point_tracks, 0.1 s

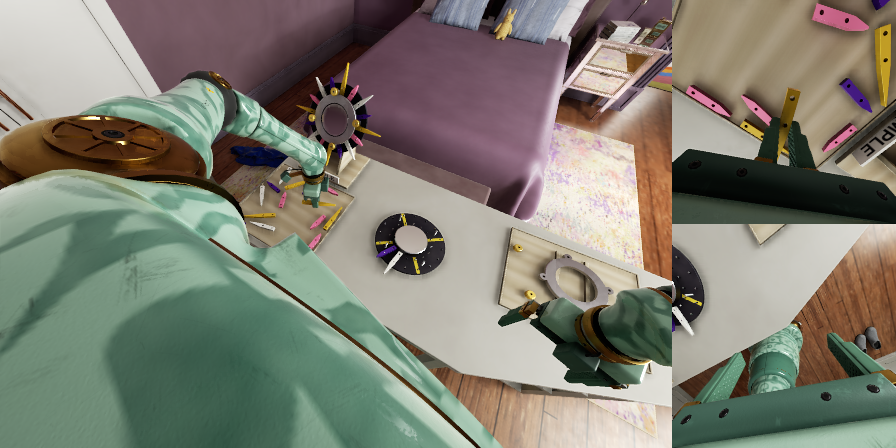R 361 220 430, 0 55 84, 67 62 -40, 110. L -70 -77 836, -1 54 84, 13 -83 54, 13. Base. Head 48 57. Camera 737, 0 -54 -84
0: (598.6, 335.6, 0.329)
1: (502.3, 317.4, 0.456)
2: (575.9, 377.8, 0.403)
10: (312.7, 176.7, 0.735)
11: (315.8, 197.3, 0.845)
12: (314.1, 204.8, 0.827)
base: (0.000, 0.000, 0.000)
head: (0.835, 0.996)

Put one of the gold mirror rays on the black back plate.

0: (598.7, 335.6, 0.329)
1: (502.3, 317.4, 0.456)
2: (576.0, 377.7, 0.403)
10: (322.4, 180.8, 0.726)
11: (325.0, 202.9, 0.832)
12: (322.0, 206.9, 0.822)
